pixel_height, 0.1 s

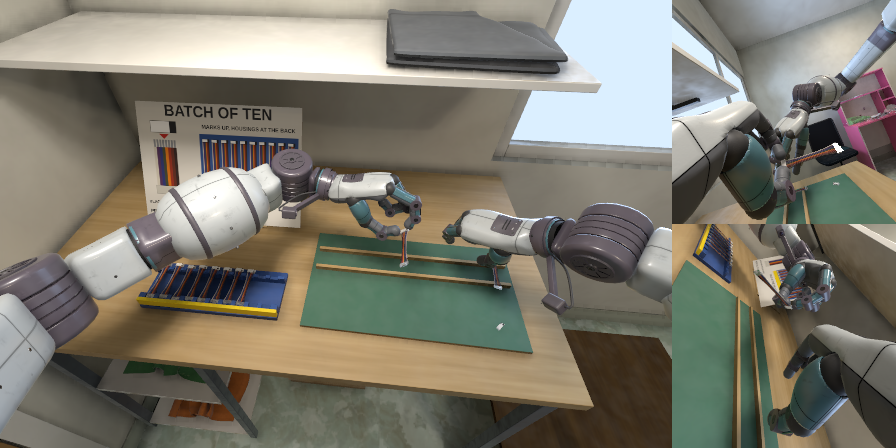R 272 516 432, 6 91 41, -79 -21 58, 33, tips 22 22 153, 21 96 155, 9 55 93. L 137 464 436, 67 67 -32, -70 71 2, 3, tips 24 -41 133, 27 -73 136, 8 -56 78. Base. Head 0 46. Camera 631, 0 72 70, 100 0 0

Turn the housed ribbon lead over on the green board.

R463246138502491515498t500503499i501492499m500500499 L406229176498498489497t502494497i501506497m500500500 B500500500
